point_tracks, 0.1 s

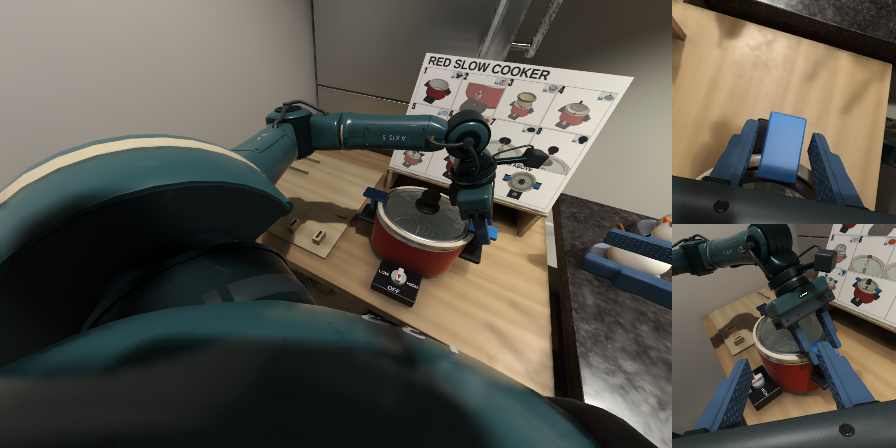R 329 34 270, -51 -39 77, 84 -40 35, 60. L 306 10 460, 47 74 48, -46 67 -59, 46. Base. Head 50 49. Camera 504, 0 -66 -75
0: (826.4, 324.9, 0.178)
1: (593.5, 266.5, 0.256)
2: (621.2, 236.8, 0.284)
10: (473.7, 179.2, 0.403)
11: (482.5, 239.5, 0.441)
12: (484.9, 217.6, 0.480)
base: (0.000, 0.000, 0.000)
head: (0.876, 0.848)

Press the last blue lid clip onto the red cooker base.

0: (825.5, 324.8, 0.178)
1: (593.2, 266.5, 0.256)
2: (620.8, 236.9, 0.284)
10: (474.4, 178.2, 0.401)
11: (483.1, 238.9, 0.439)
12: (485.3, 217.0, 0.478)
